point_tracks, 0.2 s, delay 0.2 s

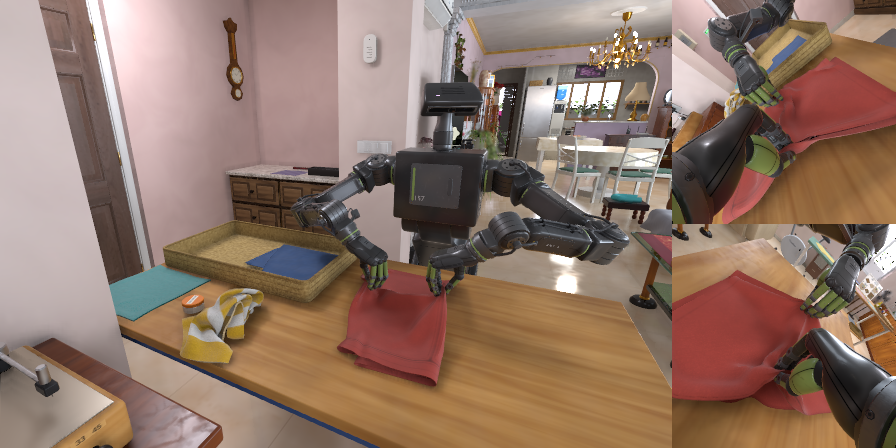R 107 162 919, 7 96 28, 89 7 -46, 0, tips 14 36 124, 21 49 125, 5 51 125, -13 47 121, -27 49 110. L 260 161 836, -12 92 37, 89 27 -38, 0, tips 17 -31 123, 21 -46 124, 5 -46 125, -12 -47 122, -28 -49 110. Base. Camera 1295, -1 -95 -31
0: (371.8, 240.7, 0.885)
1: (370.3, 280.9, 0.924)
2: (377.1, 282.0, 0.914)
3: (0.014, 0.036, 0.124)
4: (0.021, 0.049, 0.125)
5: (0.005, 0.051, 0.125)
6: (-0.013, 0.047, 0.121)
7: (-0.027, 0.049, 0.110)
10: (450.3, 244.2, 0.791)
11: (442.4, 288.2, 0.832)
12: (434.4, 285.5, 0.840)
13: (0.017, -0.031, 0.123)
14: (0.021, -0.046, 0.124)
15: (0.005, -0.046, 0.125)
16: (-0.012, -0.047, 0.122)
17: (-0.028, -0.049, 0.110)
base: (0.000, 0.000, 0.000)

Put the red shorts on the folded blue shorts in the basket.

0: (378.7, 248.1, 0.883)
1: (374.2, 287.4, 0.924)
2: (381.0, 289.0, 0.916)
3: (0.019, 0.069, 0.109)
4: (0.019, 0.031, 0.116)
5: (0.005, 0.043, 0.121)
7: (-0.027, 0.050, 0.110)
10: (450.4, 244.1, 0.791)
11: (442.5, 288.1, 0.832)
12: (434.5, 285.4, 0.839)
13: (0.018, -0.058, 0.112)
14: (0.019, -0.031, 0.117)
15: (0.005, -0.038, 0.120)
base: (0.000, 0.000, -0.001)
